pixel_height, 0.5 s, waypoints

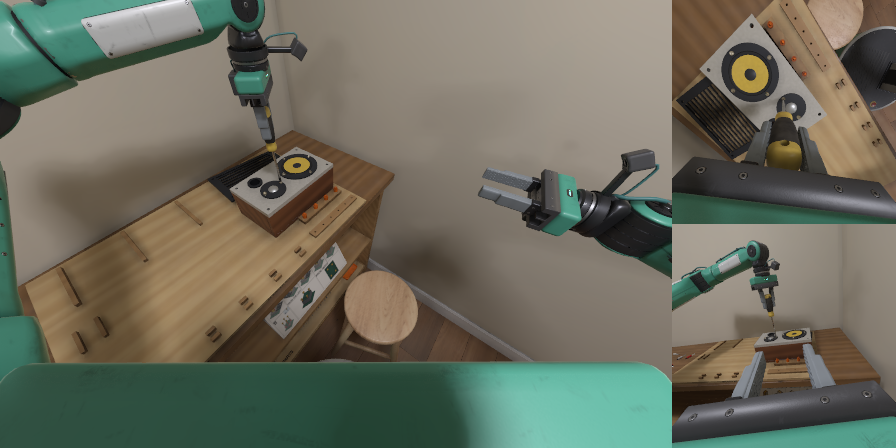R 281 270 318, -87 0 50, 50 0 87, 48. L -157 258 493, 0 100 0, 6 0 -100, 32. Base. Head 0 50. Camera 538, 0 77 63, 100 0 0

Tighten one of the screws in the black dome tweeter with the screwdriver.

R489182268 L267128280500374500468 B500500500
